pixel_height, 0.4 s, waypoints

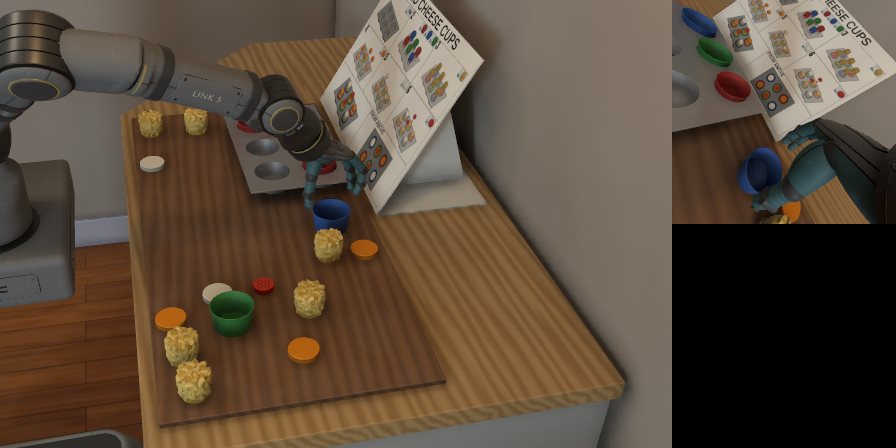R 13 714 1102, 0 100 0, 81 0 59, 71, tips 13 -2 105, 18 81 105, 3 81 105. Base. Camera 788, 2 57 82, 100 -3 0

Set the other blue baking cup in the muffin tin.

R330207048500500500479t500511500i500489500m500488500 B500500500
